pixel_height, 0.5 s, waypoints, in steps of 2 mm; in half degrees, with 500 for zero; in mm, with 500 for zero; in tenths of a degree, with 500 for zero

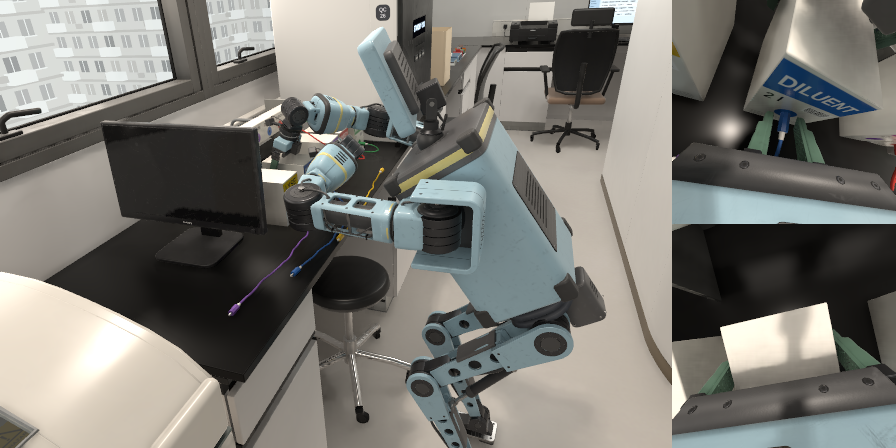R -217 553 1513, -33 94 13, 36 0 93, 110. L -98 596 1463, -53 69 48, 35 -34 87, 30. Base. Camera 1504, -3 45 89, 100 6 0

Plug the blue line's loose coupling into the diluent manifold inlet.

R279160490500500500500 L319179464500502500500 B500500500
